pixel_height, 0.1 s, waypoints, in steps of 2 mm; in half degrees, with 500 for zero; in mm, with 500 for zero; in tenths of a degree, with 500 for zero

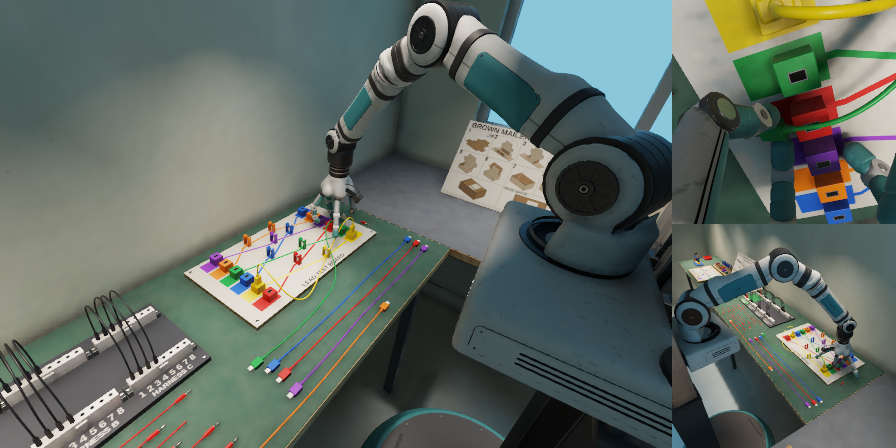R 37 566 929, 0 100 0, -95 0 32, 43, tips 0 -19 146, 111 -36 129, 34 46 147, -8 9 147, -112 -37 129. Base. Camera 1367, 4 54 84, 100 -7 0

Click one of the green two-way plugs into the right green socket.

R334218398500499500485t500505499i501500499m500500500r503495497l500500499 B500500500
